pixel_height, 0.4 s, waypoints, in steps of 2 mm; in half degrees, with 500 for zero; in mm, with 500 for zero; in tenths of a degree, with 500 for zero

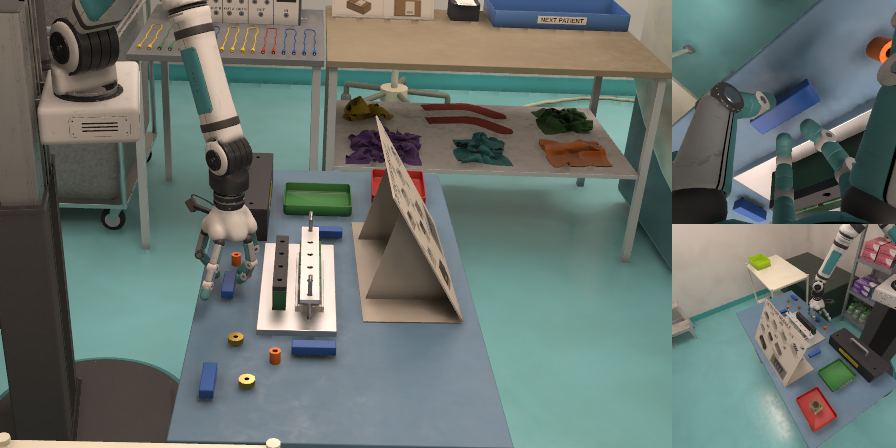R -172 938 1625, 0 100 0, 100 0 1, 36, tips 0 -26 146, 112 -37 129, 15 21 147, -15 21 147, -112 -36 130. Base. Camera 1802, 2 45 89, 100 -4 0

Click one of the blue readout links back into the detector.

R229281421499499499493t500501501i501500500m500500500r501499500l500500499 B500500500
